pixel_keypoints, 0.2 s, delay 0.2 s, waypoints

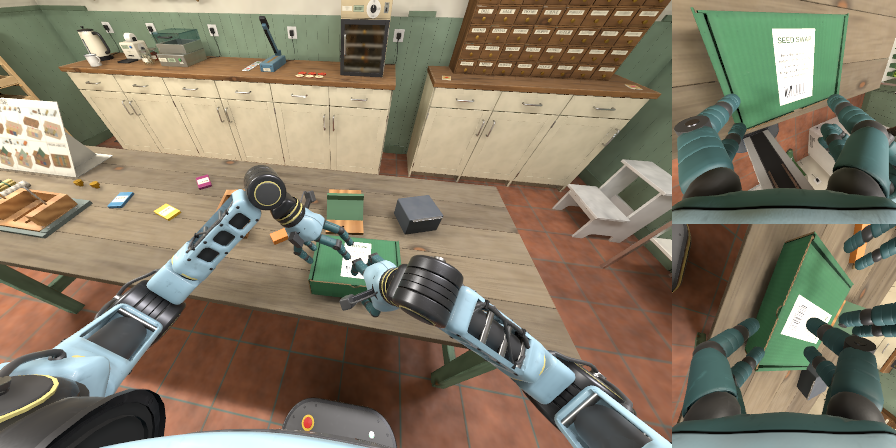R 69 129 489, -20 21 96, -32 -94 14, 48, tips 19 -33 132, 19 31 132, -19 31 132, -19 -31 132. L -18 65 542, 50 60 63, 84 -17 -51, 90, tips 19 53 131, 19 -53 131, -19 -53 131, -19 52 131. Base. Camera 597, 0 -68 -74

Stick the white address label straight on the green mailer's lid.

R580532485563589460542517501t500480499i500522499m500522499r500479499 L425485468479529481442530490t500500500i500500500m500500500r500501500 B500500500
